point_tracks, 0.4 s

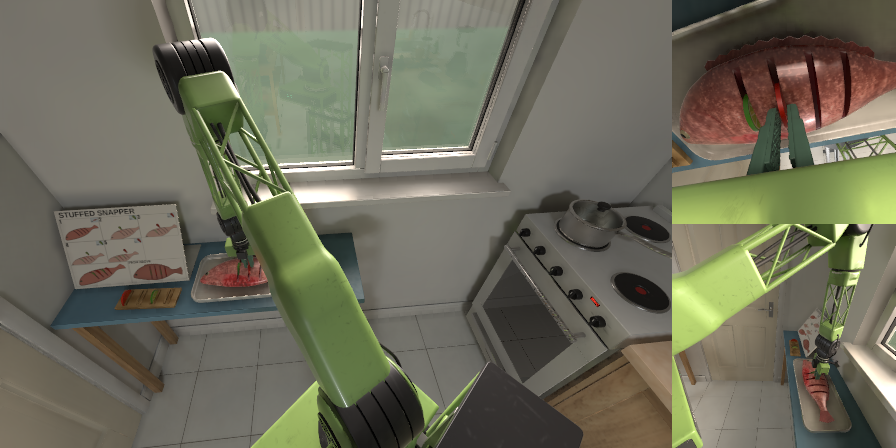R -330 162 1112, 0 73 68, 100 -7 7, 11. Camera 942, 0 -73 -68
0: (241.8, 243.9, 1.030)
1: (244.6, 265.6, 1.111)
2: (252.8, 264.9, 1.113)

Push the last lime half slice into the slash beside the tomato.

0: (240.2, 240.7, 1.019)
1: (243.2, 262.8, 1.100)
2: (251.5, 262.2, 1.102)
